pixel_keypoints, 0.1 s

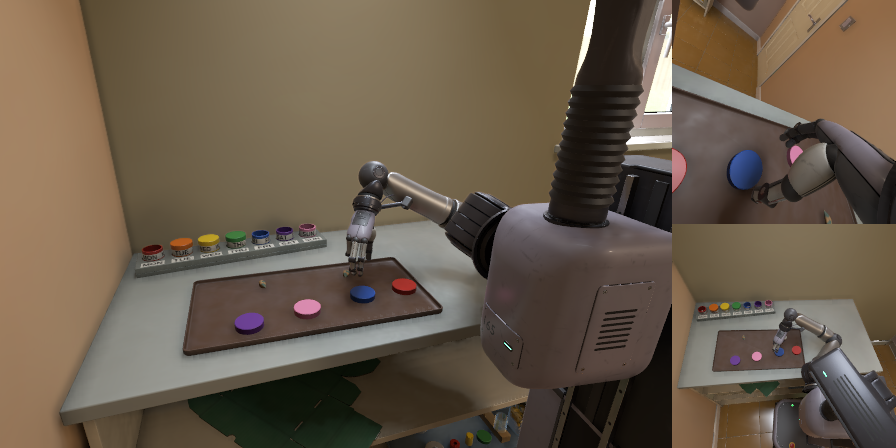R 60 88 833, 0 94 35, -39 33 -86, 66, tips 13 -1 104, 20 78 105, 5 78 105, -8 34 56. Base. Camera 461, 0 -94 -35

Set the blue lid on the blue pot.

R526502514531564512518589513t500501500i500500500m500500500r500500500
